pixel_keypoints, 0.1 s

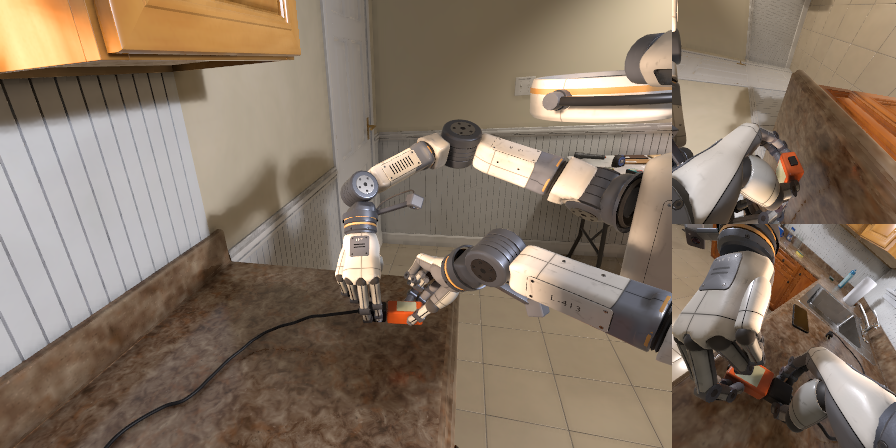R 69 154 681, 15 92 35, -17 38 -91, 24, tips 13 26 124, 24 65 125, 6 65 125, -10 42 56, -22 42 51. L 138 152 670, -54 72 44, -23 38 -90, 32, tips 16 -23 124, 23 -70 125, 6 -69 125, -10 -43 56, -22 -41 51. Camera 478, -8 -92 -37

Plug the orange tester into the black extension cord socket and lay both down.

R530537498539619488538633509t508546477i497476490m499477489r500500500l500500500 L618559501572635510573617490t503454479i498524491m499523490r500500500l501500501
